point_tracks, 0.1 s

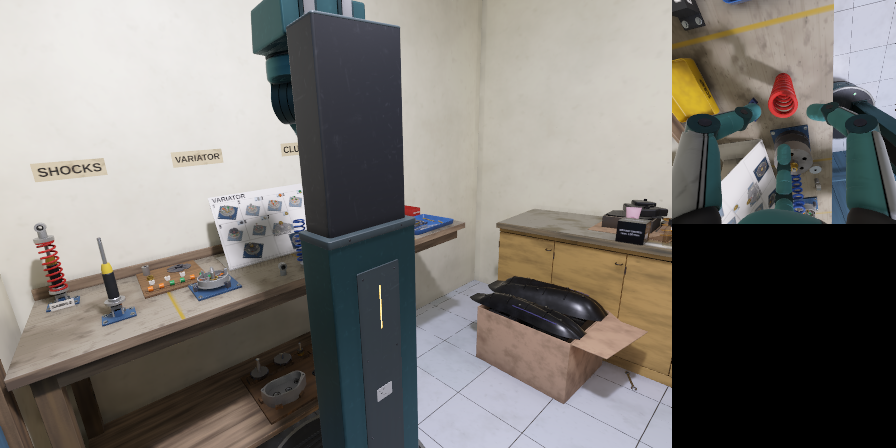R 138 -128 1437, 7 97 25, -9 25 -96, 62, tips 0 -40 153, 34 20 152, -34 20 152. Base. Camera 1233, -8 -97 -25
0: (365.5, 165.5, 1.408)
1: (366.9, 191.9, 1.477)
2: (367.0, 195.1, 1.397)
3: (0.000, -0.040, 0.153)
4: (0.034, 0.020, 0.152)
5: (-0.034, 0.020, 0.152)
base: (0.000, 0.000, 0.000)

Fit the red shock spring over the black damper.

0: (366.2, 165.3, 1.410)
1: (367.7, 191.7, 1.479)
2: (367.6, 194.9, 1.400)
3: (0.000, -0.040, 0.152)
5: (-0.033, 0.019, 0.152)
